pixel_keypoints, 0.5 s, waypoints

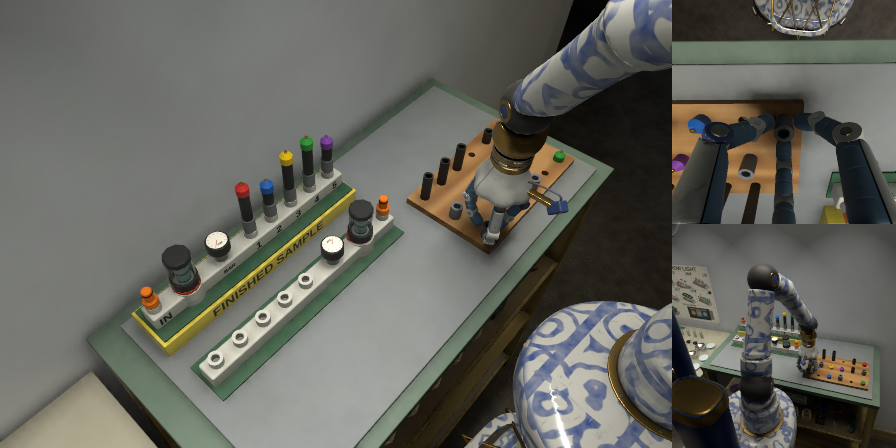R 258 2 932, 1 63 77, -96 23 -18, 25, tips 0 -20 147, 18 10 147, -18 10 147. Base. Camera 770, -1 -64 -77

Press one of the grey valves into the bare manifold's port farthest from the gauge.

R667426500657498498645502502t500509497i489494496m510494496
